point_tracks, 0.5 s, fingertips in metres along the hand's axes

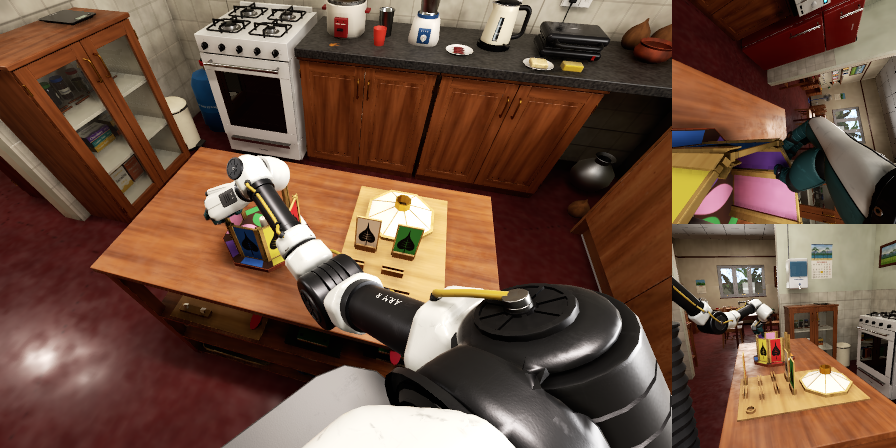R -299 -20 796, -36 20 91, -84 36 -41, 5, tips 14 35 124, 23 54 125, 6 55 125, -10 43 56, -22 42 51. Base. Head -35 50. Camera 1542, 0 -64 -77
0: (223.7, 204.0, 0.686)
1: (227.3, 214.0, 0.801)
2: (218.2, 217.2, 0.791)
3 thumb: (0.014, 0.035, 0.124)
4 index: (0.023, 0.054, 0.125)
5 middle: (0.006, 0.055, 0.125)
6 ring: (-0.010, 0.043, 0.056)
7 little: (-0.022, 0.042, 0.051)
base: (0.000, 0.000, 0.000)
head: (-0.615, 0.874)

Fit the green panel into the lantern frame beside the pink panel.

0: (223.4, 189.5, 0.653)
1: (230.2, 200.9, 0.771)
2: (213.7, 206.7, 0.753)
3 thumb: (0.015, 0.028, 0.124)
4 index: (0.023, 0.066, 0.125)
5 middle: (0.006, 0.066, 0.125)
6 ring: (-0.010, 0.040, 0.064)
7 little: (-0.021, 0.040, 0.057)
